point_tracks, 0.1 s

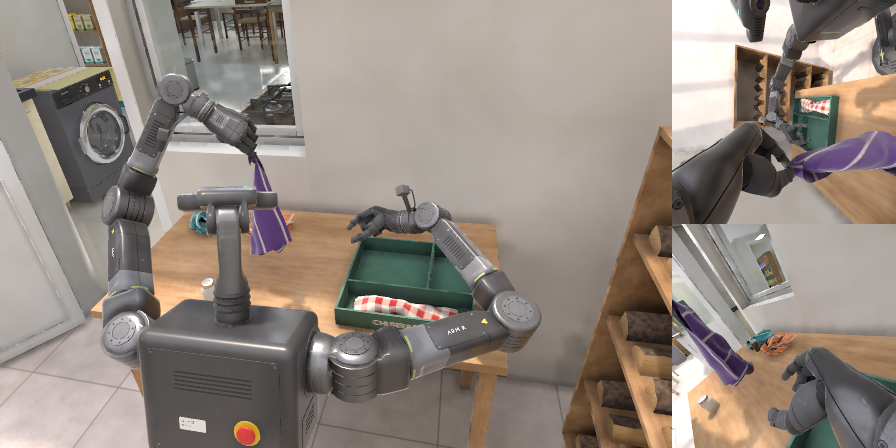R 46 22 1225, -84 51 17, -14 -52 84, 28, tips 15 17 125, 15 77 126, 6 44 74, -10 40 66, -22 39 60. L -208 -174 1144, 46 40 79, -70 -39 60, 0, tips 16 -40 123, 16 -54 124, 7 -45 63, -10 -43 56, -22 -42 51. Base. Camera 1605, -6 -84 -53
0: (391.5, 207.8, 1.204)
1: (354.0, 236.4, 1.204)
2: (350.8, 226.6, 1.245)
3: (0.015, 0.017, 0.125)
4: (0.015, 0.077, 0.126)
5: (0.006, 0.044, 0.074)
6: (-0.010, 0.040, 0.066)
7: (-0.022, 0.039, 0.060)
10: (218.6, 124.6, 1.049)
11: (248.1, 151.1, 1.150)
12: (252.9, 153.5, 1.138)
13: (0.016, -0.040, 0.123)
14: (0.016, -0.054, 0.124)
15: (0.007, -0.045, 0.063)
16: (-0.010, -0.043, 0.056)
17: (-0.022, -0.042, 0.051)
base: (0.000, 0.000, 0.000)

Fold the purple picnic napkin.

0: (386.6, 208.3, 1.206)
1: (348.8, 235.9, 1.210)
2: (346.3, 227.5, 1.245)
3: (0.015, 0.023, 0.125)
4: (0.015, 0.072, 0.126)
6: (-0.010, 0.040, 0.065)
7: (-0.021, 0.039, 0.059)
13: (0.017, -0.057, 0.116)
14: (0.019, -0.039, 0.118)
15: (0.007, -0.044, 0.063)
16: (-0.011, -0.043, 0.056)
17: (-0.021, -0.041, 0.051)
